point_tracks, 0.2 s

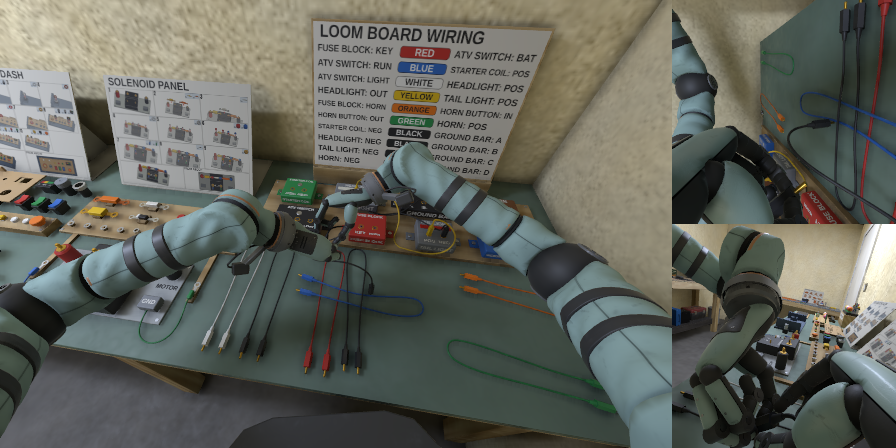R -16 26 523, -33 92 22, -94 -34 -1, 12, tips 13 22 104, 13 57 105, 5 37 62. L -19 48 532, 24 7 97, -93 -28 25, 2, tips 15 -26 91, 16 -44 92, 5 -38 52. Base. Head -3 43. Camera 543, 0 -67 -75
0: (347.8, 177.6, 0.496)
1: (334.5, 239.4, 0.523)
2: (318.9, 233.8, 0.523)
3: (0.013, 0.022, 0.104)
4: (0.013, 0.057, 0.105)
5: (0.005, 0.037, 0.062)
10: (304.5, 248.6, 0.416)
11: (320.4, 245.8, 0.535)
12: (330.6, 249.2, 0.529)
13: (0.015, -0.026, 0.091)
14: (0.016, -0.044, 0.092)
15: (0.005, -0.038, 0.052)
base: (0.000, 0.000, 0.000)
head: (-0.052, 0.748)

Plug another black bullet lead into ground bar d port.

0: (347.5, 177.6, 0.496)
1: (333.9, 239.3, 0.523)
2: (319.0, 234.0, 0.522)
3: (0.013, 0.024, 0.104)
4: (0.013, 0.054, 0.105)
5: (0.005, 0.036, 0.063)
10: (304.6, 248.4, 0.416)
11: (321.0, 245.8, 0.534)
12: (330.3, 248.8, 0.530)
13: (0.016, -0.046, 0.081)
14: (0.021, -0.025, 0.074)
